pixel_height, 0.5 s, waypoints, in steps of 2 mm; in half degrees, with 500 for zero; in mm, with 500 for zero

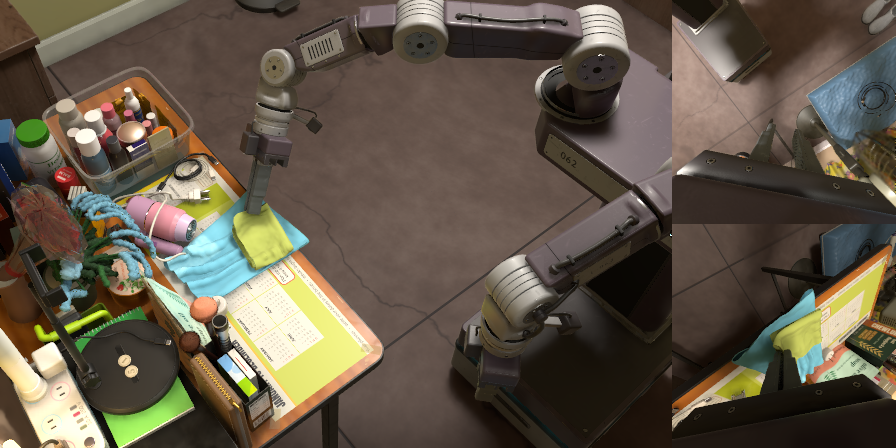R -152 1142 842, -24 77 -59, 44 -46 -77, 3. L 221 1041 451, 0 100 0, -16 0 -99, 30. Camera 1905, 0 82 57, 100 0 0

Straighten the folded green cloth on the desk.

R254200398512500500500 L484380432
